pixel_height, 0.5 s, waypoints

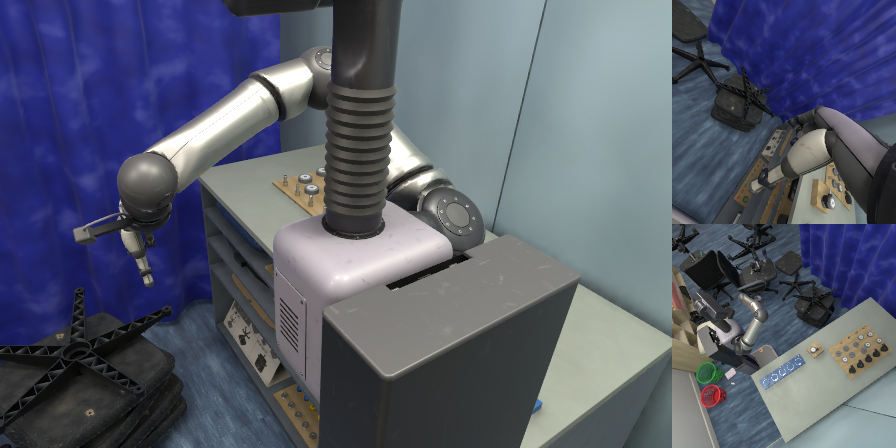R -284 448 622, 0 100 0, -56 0 83, 60, tips 13 -11 103, 13 88 104, 5 37 63, -8 34 55. Base. Camera 763, 2 51 86, 100 -4 0

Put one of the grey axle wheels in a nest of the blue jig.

R138263316500500500499t500500500i501501500m500500500r500500500 B532500499
